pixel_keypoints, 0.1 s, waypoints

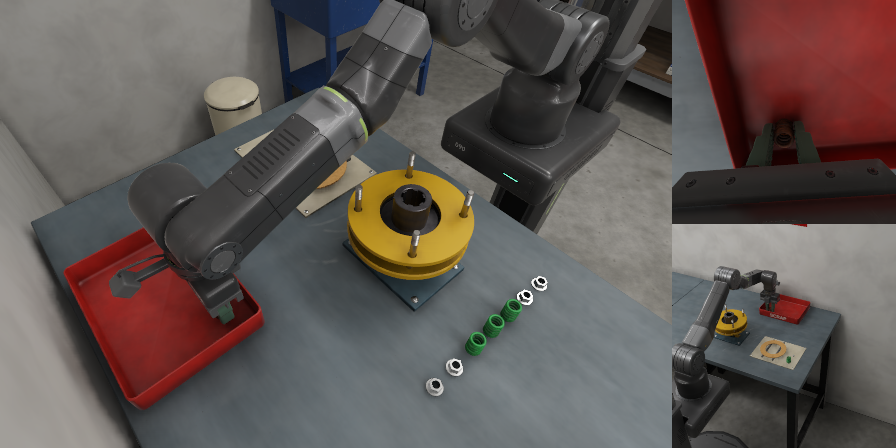R -174 124 625, 1 64 77, -64 -58 50, 24. Base. Camera 581, -1 -64 -77

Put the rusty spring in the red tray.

R363554500393642497375604505 B500500500
